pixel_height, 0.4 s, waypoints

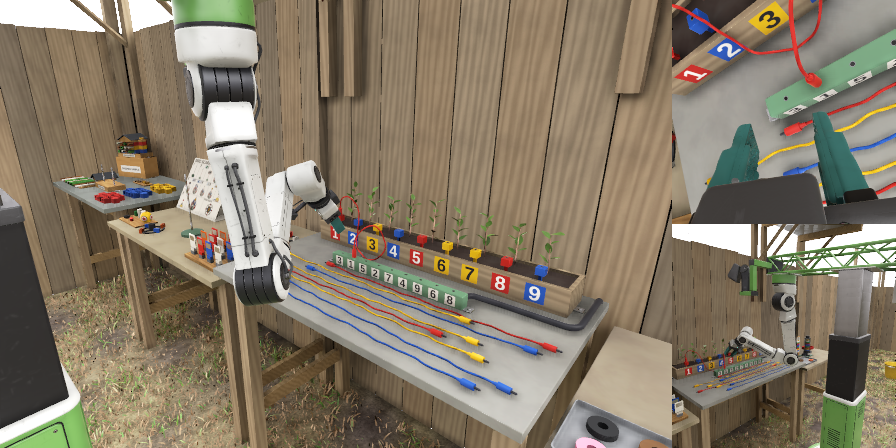R -9 369 1160, 33 74 58, 52 37 -77, 44. Base. Camera 538, 0 30 95, 100 2 0

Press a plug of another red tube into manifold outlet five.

R332219175523538564500 B500500500
